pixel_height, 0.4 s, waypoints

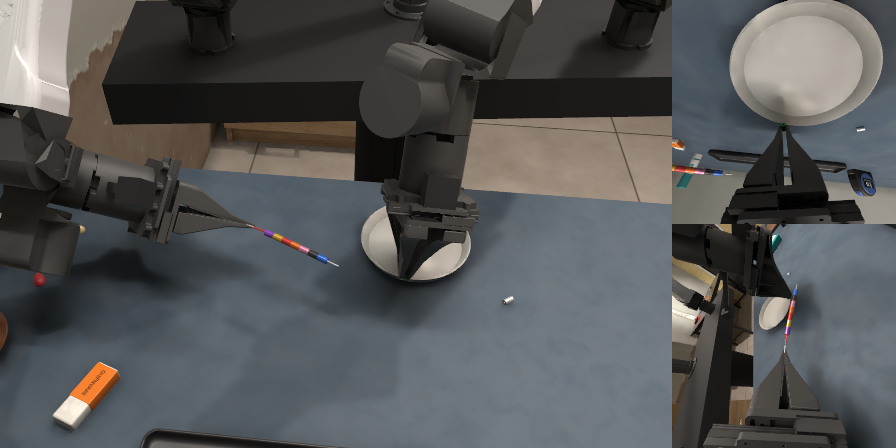R -91 454 467, 85 49 18, -27 71 -65, 0. L 74 497 448, -12 86 -49, 99 14 1, 5. Camera 525, 0 70 72, 100 -1 0

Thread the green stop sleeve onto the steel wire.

R242222071501501500500 L384279040482441535495
